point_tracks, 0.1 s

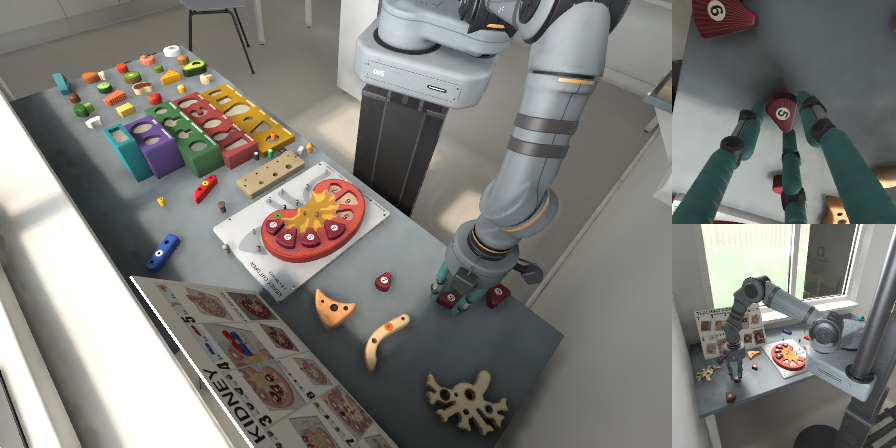R 229 149 692, -4 60 80, 38 75 -54, 41. Base. Camera 653, 4 -60 -80
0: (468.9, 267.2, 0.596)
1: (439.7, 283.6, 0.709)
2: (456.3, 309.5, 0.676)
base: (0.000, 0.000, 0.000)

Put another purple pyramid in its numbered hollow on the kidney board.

0: (472.9, 252.2, 0.568)
1: (442.6, 273.0, 0.680)
2: (458.4, 296.8, 0.650)
